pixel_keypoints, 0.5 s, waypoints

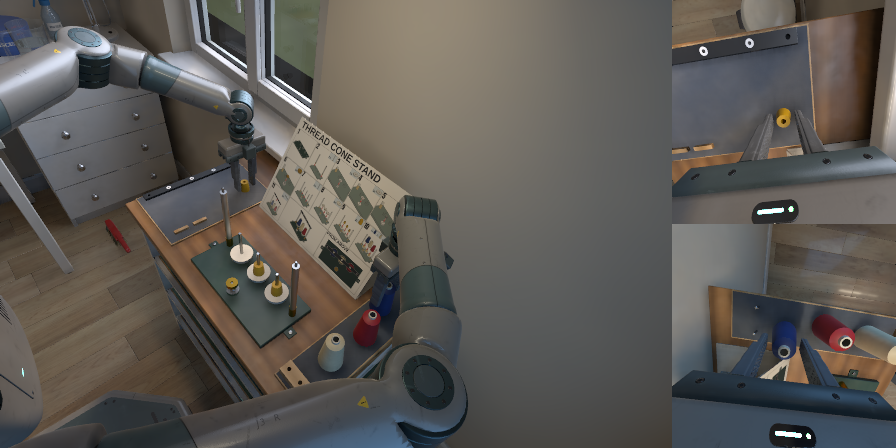R 117 161 859, -12 68 72, -72 44 -54, 60. L -283 -126 1133, -13 68 72, 73 -43 54, 40. Base. Camera 798, 13 -68 -72

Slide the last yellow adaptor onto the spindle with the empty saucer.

R561554501556591493541610508 L407391500412437491406439510 B500500500
